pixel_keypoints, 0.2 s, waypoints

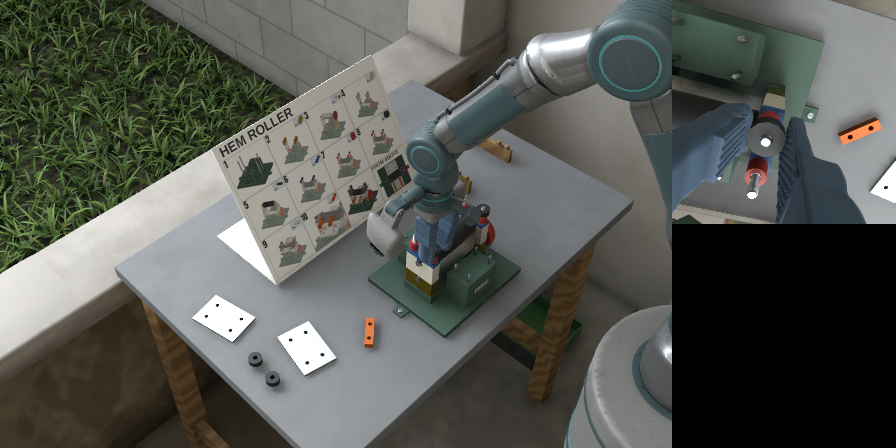R 165 52 1395, 3 70 72, -74 50 -45, 24. Base. Camera 1189, -3 -70 -72

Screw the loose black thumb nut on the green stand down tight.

R594468502594538497584543507 B500500500
